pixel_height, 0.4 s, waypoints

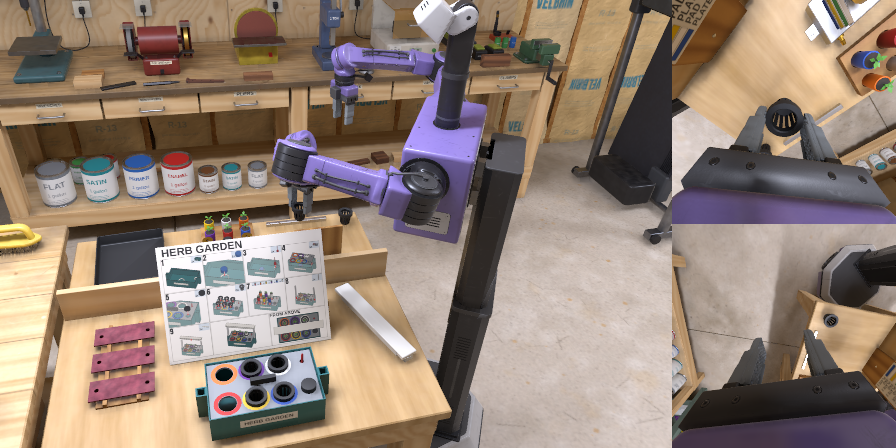R 58 841 1788, 0 100 0, 59 0 -81, 54. L -70 984 1453, 0 100 1, -79 -1 62, 48. Base. Camera 1152, 2 59 81, 100 -4 0

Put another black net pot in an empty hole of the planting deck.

R342116311500500500500 L288198274499478500497 B500500500
